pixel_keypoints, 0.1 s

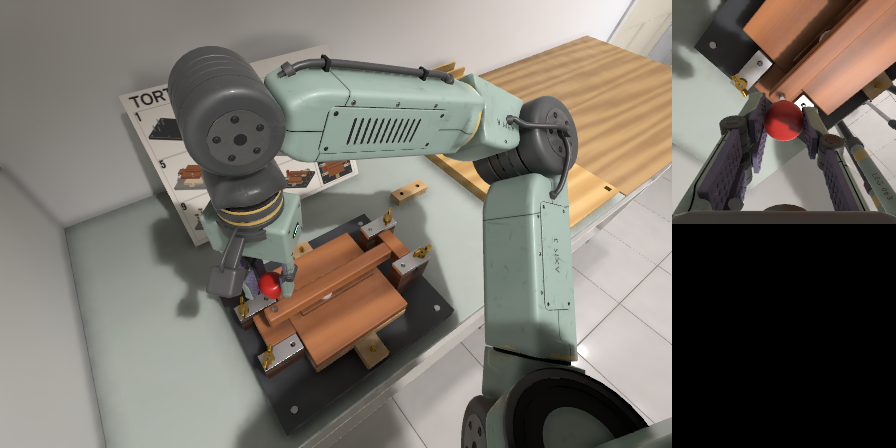R -85 75 422, -3 63 78, 98 17 -10, 31. Base. Camera 1444, 3 -63 -78

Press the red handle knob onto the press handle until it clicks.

R418507509426590503441594511 B500500500
